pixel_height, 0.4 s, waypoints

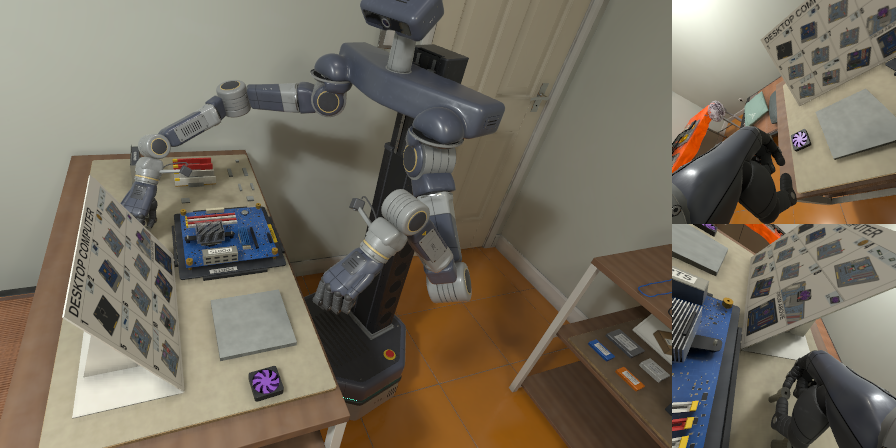R -426 759 916, 0 100 0, -17 0 -99, 4, tips 18 33 106, 18 59 108, 6 44 72, -10 40 63, -21 39 57. L 84 615 576, 0 100 0, 81 0 58, 4, tips 18 -33 107, 18 -61 108, 6 -43 74, -10 -40 66, -21 -39 59. Base. Camera 797, 8 58 81, 99 -14 0

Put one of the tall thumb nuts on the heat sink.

R145224064500499500496t500506498i501493497m500500495r500500495l500501496 L335304183500500500499t500500500i500501500m500500500r500500500l501500499 B500500500
